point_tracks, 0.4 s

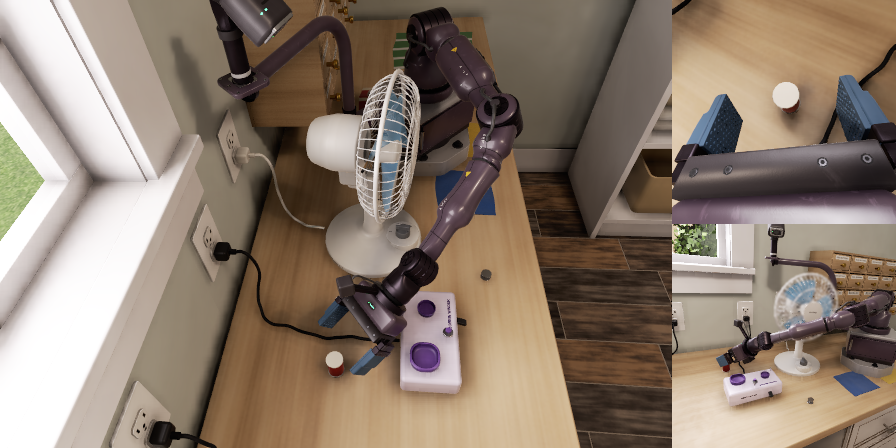R 15 203 789, -66 73 18, -52 -61 60, 94. Camera 802, -8 -66 -75
0: (391.8, 292.9, 0.768)
1: (362.2, 369.3, 0.756)
2: (326.6, 317.8, 0.823)

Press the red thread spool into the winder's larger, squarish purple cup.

0: (378.7, 309.6, 0.781)
1: (349.4, 385.0, 0.768)
2: (315.4, 333.1, 0.836)
